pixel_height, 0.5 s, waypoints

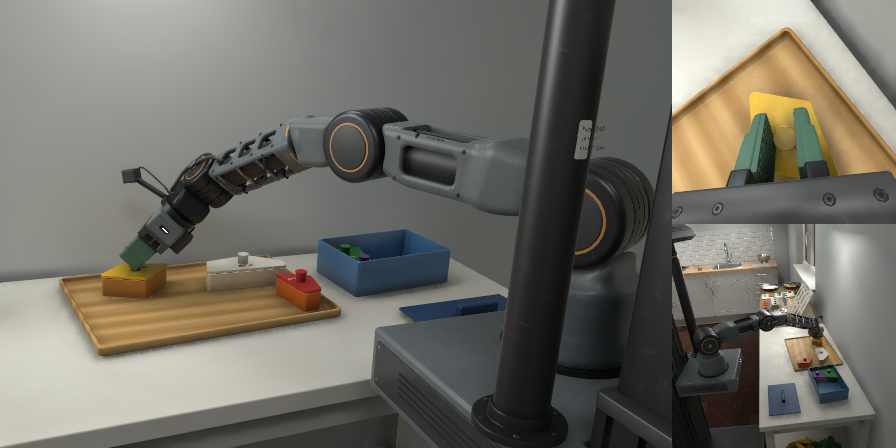R -316 423 1205, -68 73 -2, -3 0 100, 20. Base. Camera 493, 2 28 96, 100 -7 0

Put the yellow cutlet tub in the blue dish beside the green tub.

R134237102500500500494 B500500500
